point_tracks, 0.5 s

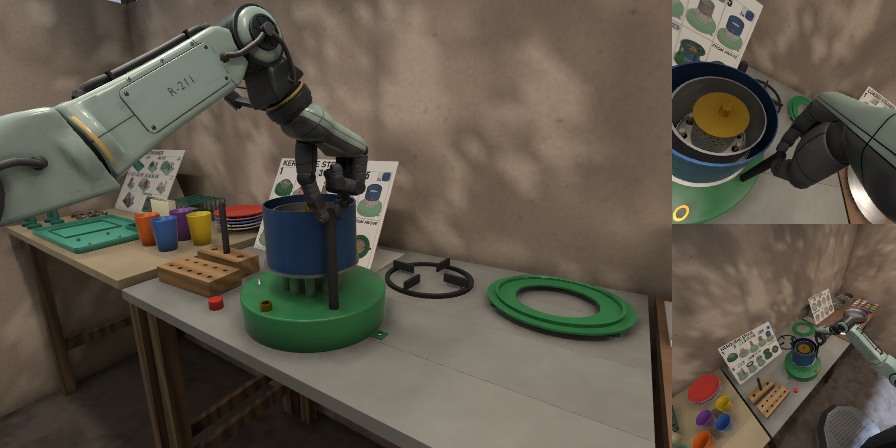R -8 -21 598, 4 97 25, 83 -17 53, 1, tips 19 42 148, 23 71 150, 8 52 83, -14 49 73. Base. Camera 357, -3 -97 -25
0: (326.4, 131.5, 0.568)
1: (324.1, 210.6, 0.592)
2: (335.1, 208.6, 0.603)
3: (0.019, 0.042, 0.148)
4: (0.023, 0.071, 0.150)
5: (0.008, 0.052, 0.083)
6: (-0.014, 0.049, 0.073)
base: (0.000, 0.000, 0.000)

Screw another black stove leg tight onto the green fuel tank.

0: (327.1, 130.8, 0.568)
1: (323.7, 209.5, 0.595)
2: (336.0, 208.4, 0.600)
3: (0.024, 0.065, 0.140)
4: (0.025, 0.050, 0.142)
5: (0.008, 0.053, 0.077)
6: (-0.014, 0.051, 0.068)
